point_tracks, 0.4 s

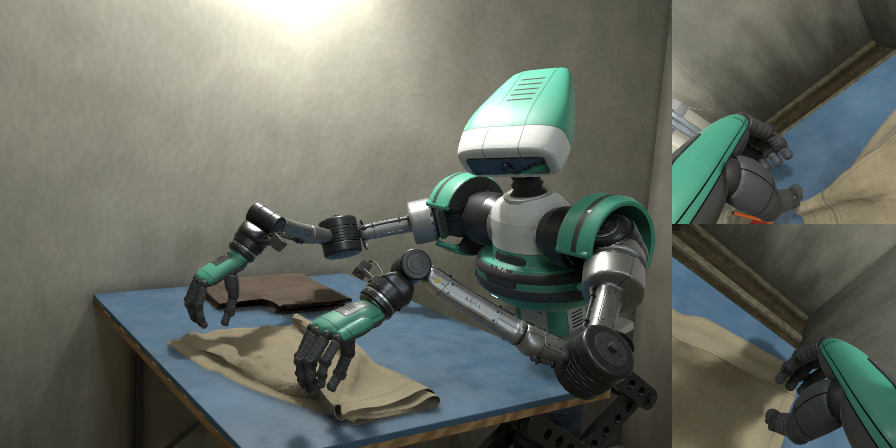R -239 188 1441, -8 99 15, -86 1 -51, 30, tips 15 24 125, 21 69 125, 4 69 125, -13 69 121, -28 72 110. L -24 237 1106, -23 97 4, 83 18 53, 30, tips 15 -25 124, 21 -69 125, 4 -69 126, -12 -69 121, -27 -72 109. Base. Camera 1270, 5 -99 -15
0: (216.4, 258.9, 1.424)
1: (224.9, 318.0, 1.454)
2: (201.0, 319.9, 1.429)
3: (0.015, 0.024, 0.125)
4: (0.021, 0.069, 0.125)
5: (0.004, 0.069, 0.125)
6: (-0.013, 0.069, 0.121)
7: (-0.028, 0.072, 0.110)
10: (337.6, 303.3, 1.101)
11: (332.8, 381.7, 1.119)
12: (304.9, 379.6, 1.093)
13: (0.015, -0.025, 0.124)
14: (0.021, -0.069, 0.125)
15: (0.004, -0.069, 0.126)
16: (-0.012, -0.069, 0.121)
17: (-0.027, -0.072, 0.109)
base: (0.000, 0.000, 0.000)

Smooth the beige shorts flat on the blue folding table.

0: (220.0, 264.3, 1.429)
1: (230.4, 322.5, 1.461)
2: (206.7, 325.3, 1.436)
3: (0.015, 0.025, 0.125)
5: (0.004, 0.070, 0.125)
7: (-0.027, 0.071, 0.110)
10: (337.7, 303.1, 1.101)
11: (332.7, 381.5, 1.119)
12: (304.9, 379.4, 1.093)
13: (0.015, -0.024, 0.124)
